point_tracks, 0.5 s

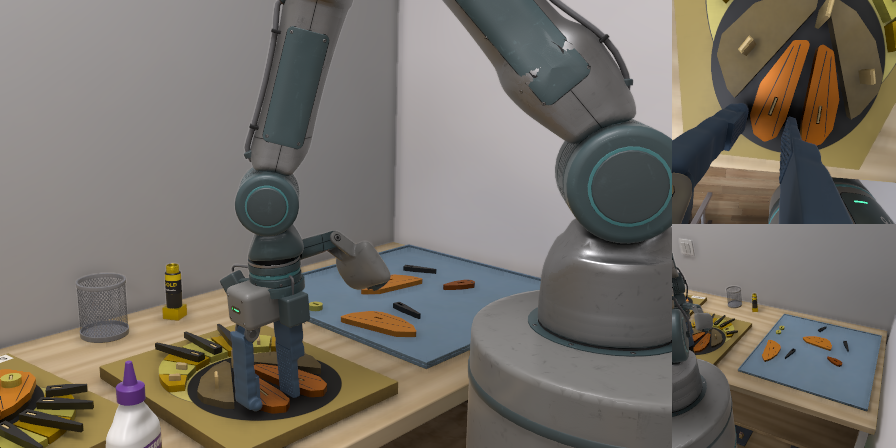R -64 207 973, 6 96 29, 77 -23 59, 45. Base. Camera 472, 0 -97 -24
0: (276.6, 297.9, 0.939)
1: (263.5, 394.3, 0.954)
2: (305.0, 376.1, 0.993)
base: (0.000, 0.000, 0.000)

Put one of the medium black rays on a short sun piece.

0: (310.7, 260.8, 0.994)
1: (292.8, 351.4, 1.014)
2: (343.6, 339.3, 1.038)
